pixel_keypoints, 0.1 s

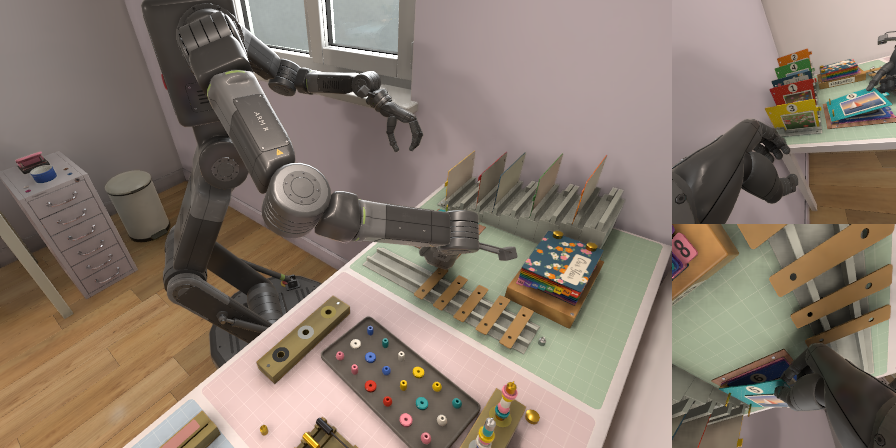R 265 34 909, 28 -39 88, -24 86 46, 0, tips 15 42 124, 17 55 125, 7 45 63, -10 43 56, -22 42 51. L 206 -233 1157, 12 96 26, -92 1 39, 31, tips 15 -24 124, 21 -70 125, 4 -69 125, -12 -70 122, -28 -72 109. Base. Camera 644, -7 -79 -60

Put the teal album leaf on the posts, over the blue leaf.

R610554498611514499608524499t500499500i500501500m500500501r500499500l500500500 L564322500i500500500m500500500l500500500 B500500500
